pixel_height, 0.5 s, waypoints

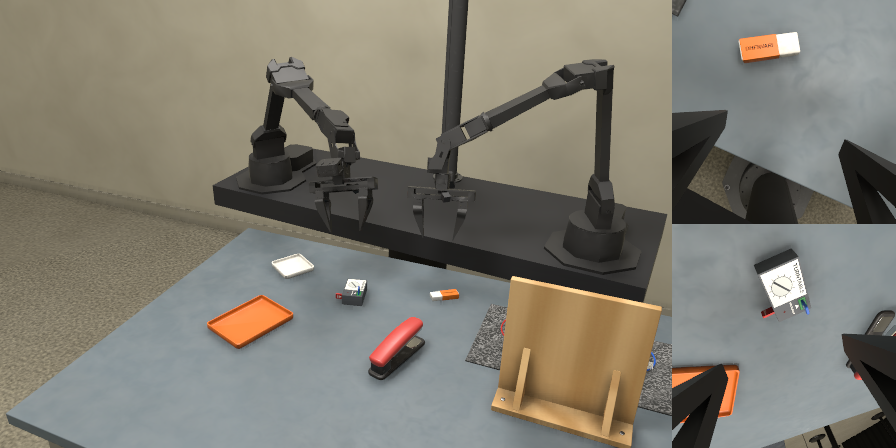R 6 622 1234, 2 88 -48, 95 -17 -27, 66. L 217 660 1263, -8 94 -35, -97 1 24, 65. Camera 773, -1 45 89, 100 2 0

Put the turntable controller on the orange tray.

R358244099496493522499 L452228121500500501500
